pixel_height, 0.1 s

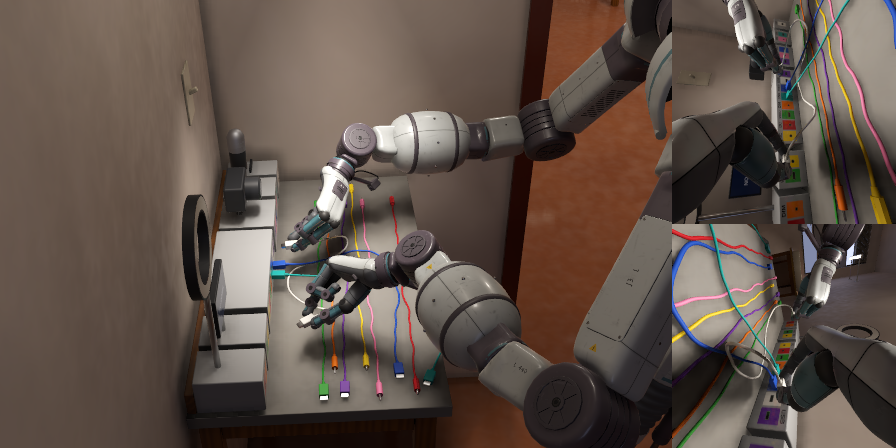R -121 1009 1396, -73 66 -17, 11 -14 -98, 3, tips 17 41 153, 24 74 155, 9 56 79. L -77 1002 1143, -68 64 -35, 53 11 -84, 3, tips 18 -41 153, 24 -75 155, 9 -56 79. Base. Camera 1084, -2 57 82, 100 4 0

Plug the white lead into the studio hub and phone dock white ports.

R296245060501500501497t502510497i501490497m500500500 L314314082500500500497t502493498i501507498m500500500 B500500500
